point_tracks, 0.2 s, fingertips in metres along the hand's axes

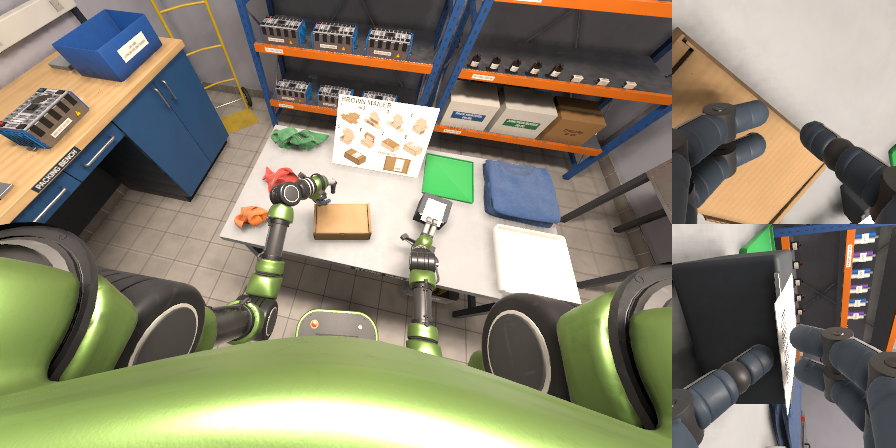R 370 -5 889, 44 -75 49, 5 -53 -85, 11, tips 0 -15 145, 12 12 147, -12 13 147. L -26 -112 866, 35 11 93, 66 -74 -16, 20, tips 0 19 145, 12 -18 146, -12 -18 147. Base. Camera 868, 0 -45 -89
0: (420.9, 246.1, 0.830)
1: (426.8, 223.8, 0.902)
2: (429.9, 219.7, 0.876)
3 thumb: (0.000, -0.015, 0.145)
4 index: (0.012, 0.012, 0.147)
5 middle: (-0.012, 0.013, 0.147)
10: (314.7, 185.5, 0.754)
11: (331.6, 190.0, 0.863)
12: (324.9, 197.8, 0.869)
13 thumb: (0.000, 0.019, 0.145)
14 index: (0.012, -0.018, 0.146)
15 middle: (-0.012, -0.018, 0.147)
base: (0.000, 0.000, 0.000)

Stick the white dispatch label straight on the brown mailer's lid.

0: (420.9, 246.0, 0.830)
1: (427.2, 223.3, 0.899)
2: (429.5, 220.2, 0.879)
3 thumb: (0.000, -0.011, 0.145)
4 index: (0.012, 0.007, 0.147)
5 middle: (-0.012, 0.008, 0.147)
10: (314.7, 185.5, 0.755)
11: (331.6, 190.0, 0.863)
12: (324.9, 197.8, 0.869)
13 thumb: (0.000, 0.018, 0.145)
